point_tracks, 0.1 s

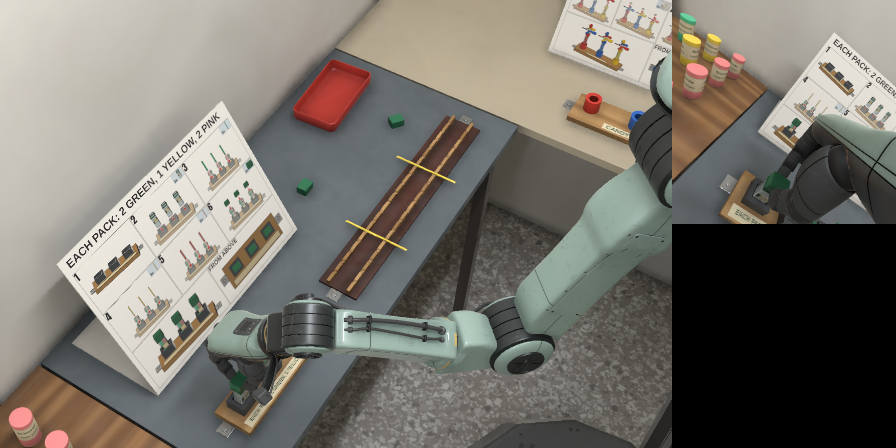R -153 243 1538, 0 61 79, -84 -44 34, 6, tips 20 38 148, 21 74 150, 8 54 76, -14 51 68. Base. Camera 1449, 1 -62 -78
0: (233.1, 336.5, 1.443)
1: (245.7, 379.9, 1.533)
2: (232.4, 371.8, 1.542)
3: (0.020, 0.038, 0.148)
4: (0.021, 0.074, 0.150)
5: (0.008, 0.054, 0.076)
6: (-0.014, 0.051, 0.068)
base: (0.000, 0.000, 0.000)

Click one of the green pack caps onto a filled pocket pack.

0: (233.2, 337.3, 1.445)
1: (244.1, 379.6, 1.536)
2: (234.0, 373.5, 1.543)
3: (0.020, 0.048, 0.146)
4: (0.022, 0.066, 0.148)
5: (0.008, 0.053, 0.076)
6: (-0.013, 0.051, 0.068)
